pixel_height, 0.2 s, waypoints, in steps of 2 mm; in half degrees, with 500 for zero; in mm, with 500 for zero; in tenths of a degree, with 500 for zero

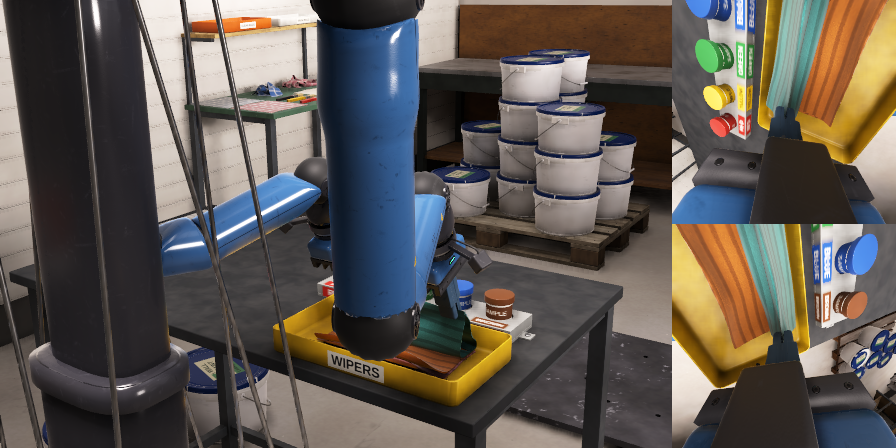R 169 535 1250, 23 93 30, 55 -38 74, 2. L 10 535 1367, 23 92 31, -55 38 -74, 2. Base. Camera 1485, -1 30 96, 100 3 0

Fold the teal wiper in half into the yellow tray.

R445316470505500496499 L345291470505500496499 B500500500
